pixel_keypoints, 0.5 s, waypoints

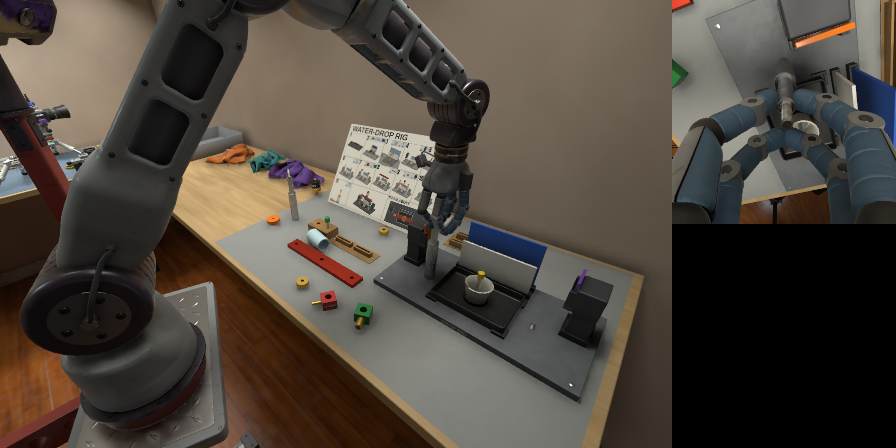R 227 2 657, 7 85 52, 88 -30 38, 8, tips 19 -10 147, 18 14 146, -18 5 145, -18 -5 145. Base. Camera 1291, -6 -85 -52

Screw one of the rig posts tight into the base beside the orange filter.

R601422503591498520599501487t500523488i500468482m500473483r500528483 B500500500
